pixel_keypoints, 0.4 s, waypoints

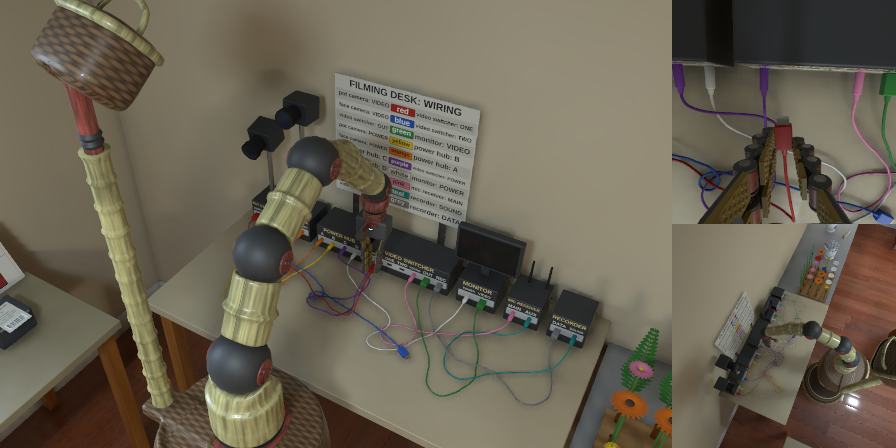R 105 118 1939, 0 79 62, 89 27 -35, 19. Base. Camera 2271, -1 -78 -63

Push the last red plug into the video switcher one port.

R546516524543560523548564526 B500500500
